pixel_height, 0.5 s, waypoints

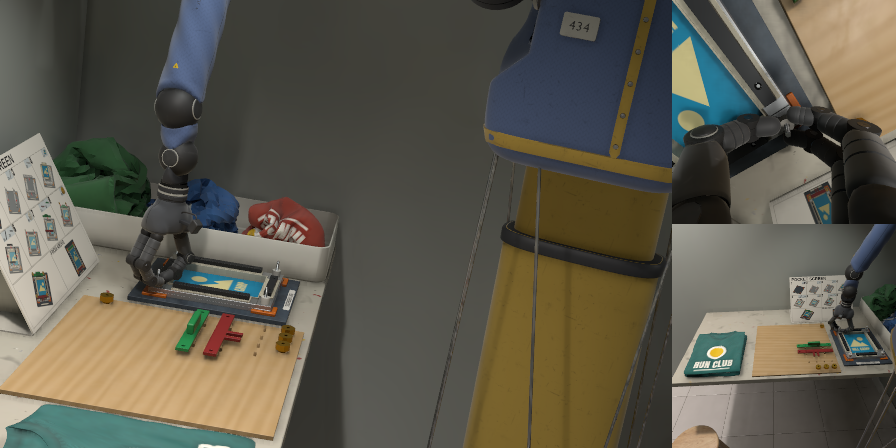R -247 770 2027, -4 100 -5, -65 -7 -75, 4, tips 0 -16 158, 15 12 160, -15 10 160. Camera 803, 4 28 96, 99 -15 0

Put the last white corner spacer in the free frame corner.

R157281035500500500513t500494500i500508500m500510500
